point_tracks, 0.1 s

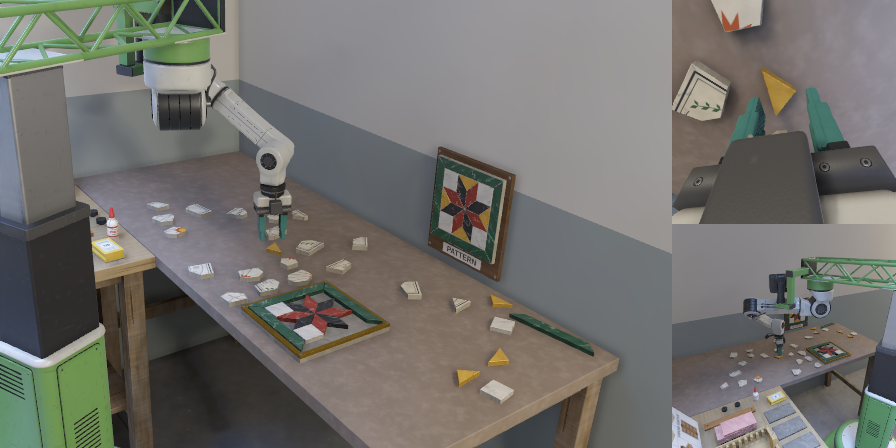R -177 30 2042, -5 92 40, -95 8 -31, 47. Base. Camera 897, 5 -92 -40
0: (271.6, 193.2, 1.995)
1: (282.6, 232.6, 2.052)
2: (259.0, 234.7, 2.032)
base: (0.000, 0.000, 0.000)

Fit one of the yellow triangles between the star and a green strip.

0: (271.5, 194.6, 2.004)
1: (282.6, 233.8, 2.061)
2: (259.0, 235.9, 2.041)
